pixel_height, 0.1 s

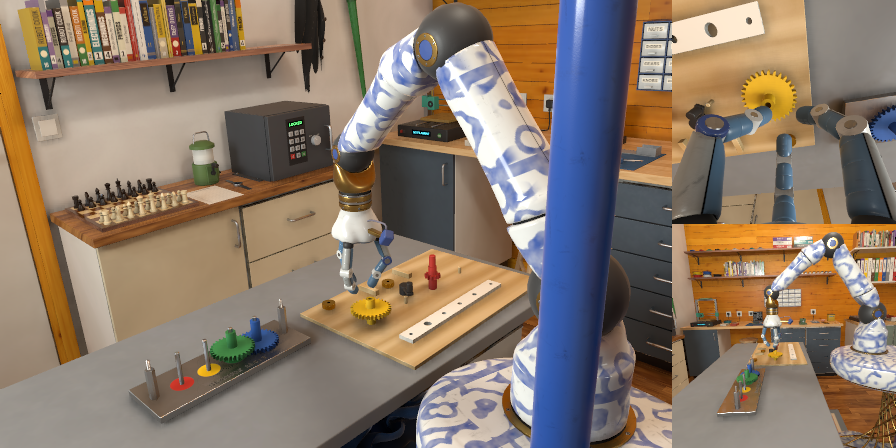R 13 471 1009, -1 100 1, -100 -1 -6, 30, tips 0 -23 146, 20 12 146, -20 11 147. Base. Camera 573, -2 33 94, 100 7 0

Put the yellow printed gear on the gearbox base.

R368286086500502499499t500500500i499500500m500500500 B500500500
